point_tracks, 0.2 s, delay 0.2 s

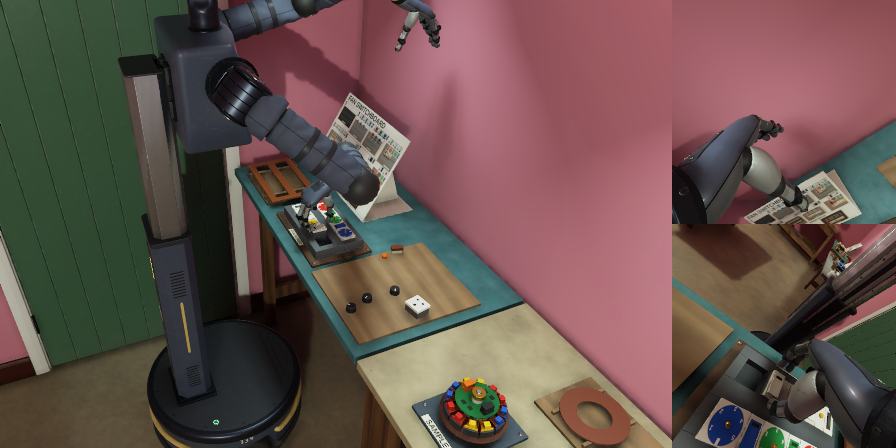R -54 -6 1702, 4 80 60, -91 28 -32, 50, tips 15 14 124, 23 79 125, 6 79 125, -10 40 65, -22 39 60. L 221 -485 1552, -3 82 57, -91 21 -35, 96, tips 15 12 123, 21 -106 124, 4 -106 125, -13 -107 122, -28 -104 102. Base. Camera 1853, 3 -82 -57
0: (314.4, 187.3, 1.630)
1: (327.6, 217.8, 1.713)
2: (305.9, 224.4, 1.691)
3: (0.015, 0.014, 0.124)
4: (0.023, 0.079, 0.125)
5: (0.006, 0.079, 0.125)
6: (-0.010, 0.040, 0.065)
7: (-0.022, 0.039, 0.060)
10: (421.9, -2.3, 1.483)
11: (398.0, 46.2, 1.531)
12: (434.9, 41.9, 1.572)
13: (0.015, 0.012, 0.123)
14: (0.021, -0.106, 0.124)
15: (0.004, -0.106, 0.125)
16: (-0.013, -0.107, 0.122)
17: (-0.028, -0.104, 0.102)
base: (0.000, 0.000, 0.000)

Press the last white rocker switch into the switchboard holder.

0: (314.7, 187.6, 1.631)
1: (324.4, 219.1, 1.711)
2: (309.7, 223.6, 1.696)
3: (0.015, 0.026, 0.124)
4: (0.023, 0.067, 0.125)
5: (0.006, 0.067, 0.125)
6: (-0.010, 0.040, 0.066)
7: (-0.021, 0.039, 0.059)
10: (422.0, -2.2, 1.484)
11: (398.1, 46.3, 1.532)
12: (435.0, 42.0, 1.573)
